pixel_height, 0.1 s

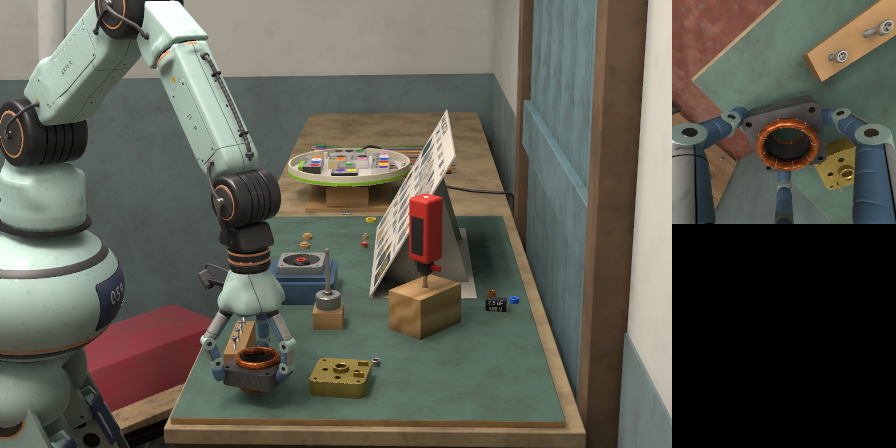R -132 632 1369, 0 100 -1, 93 0 38, 85, tips 0 -53 146, 42 25 146, -42 25 146. Base. Camera 693, -1 29 96, 100 2 0

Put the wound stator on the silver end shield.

R258330099500496499485t500535492i457475481m543475481 B500500500
